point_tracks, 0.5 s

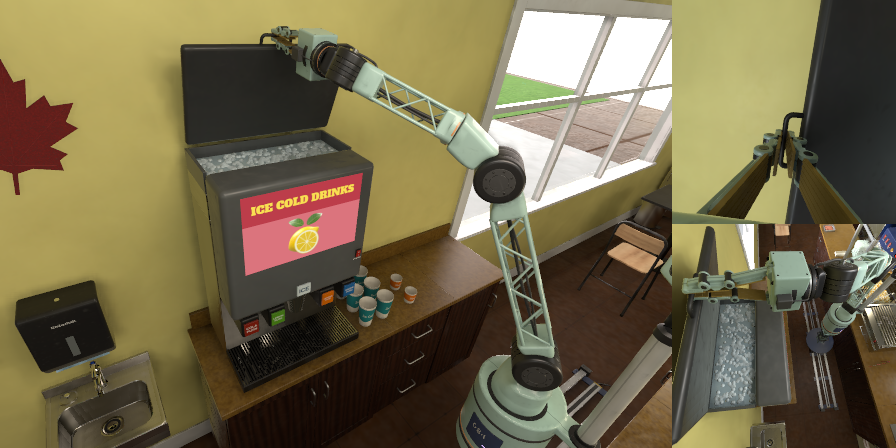R -176 -581 1156, -60 -55 58, -13 79 60, 9. Base. Camera 2335, 7 -84 -54
0: (299.2, 45.7, 1.086)
1: (278.3, 30.0, 1.147)
2: (277.9, 40.1, 1.165)
base: (0.000, 0.000, 0.000)

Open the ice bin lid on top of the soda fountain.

0: (297.8, 44.2, 1.091)
1: (276.8, 29.0, 1.152)
2: (276.5, 36.1, 1.165)
